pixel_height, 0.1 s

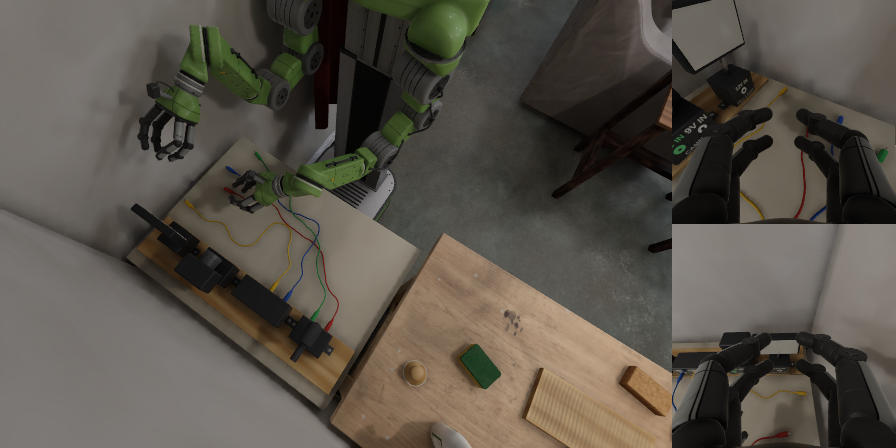R -380 663 426, -49 50 -71, -83 0 56, 27, tips 18 -21 146, 18 21 146, -18 21 147, -18 -21 147. L -248 875 419, -84 54 10, 11 0 99, 26, tips 18 21 146, 18 -21 147, -18 -21 147, -18 21 147. Base. Camera 1007, 4 93 35, 100 -4 0

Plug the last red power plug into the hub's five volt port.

R159149345500500500499m500500500r500499500 L232188099501520501501t500500500i500500500m500500500r500500500 B500500500
